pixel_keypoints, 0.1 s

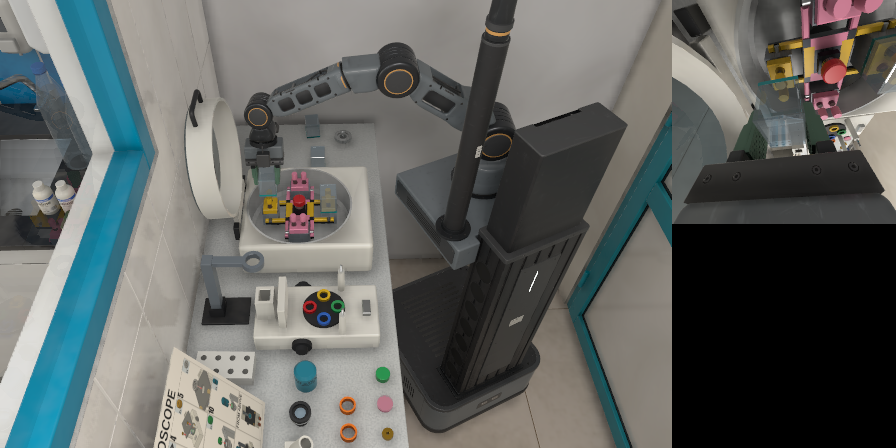R -180 -123 1467, 1 81 59, 100 -3 2, 44. Base. Camera 1228, 0 -67 -75

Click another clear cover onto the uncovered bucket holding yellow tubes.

R427370500420431500441430500 B500500500
